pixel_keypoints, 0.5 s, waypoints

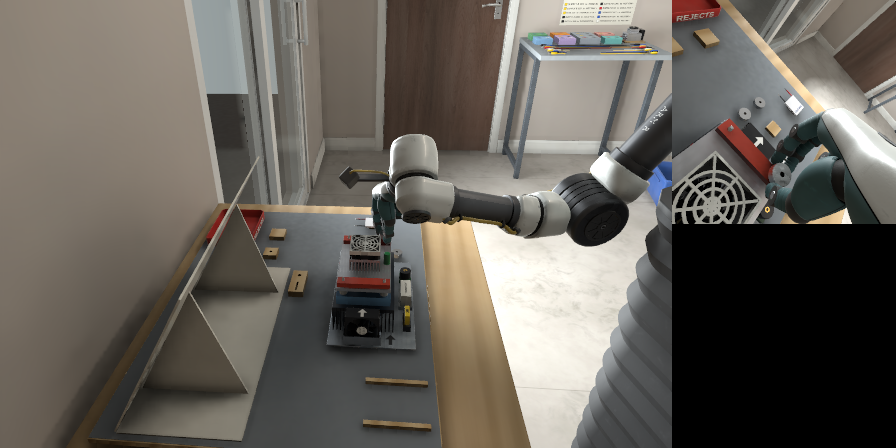R 96 17 957, 3 86 52, -17 -50 85, 17, tips 16 31 124, 23 63 125, 6 62 125, -10 40 65, -21 39 59. Base. Camera 1466, -2 -85 -52

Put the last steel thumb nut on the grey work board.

R549427501553511513542508488t500514496i499494498m500493497r500500494l501501496 B500500500
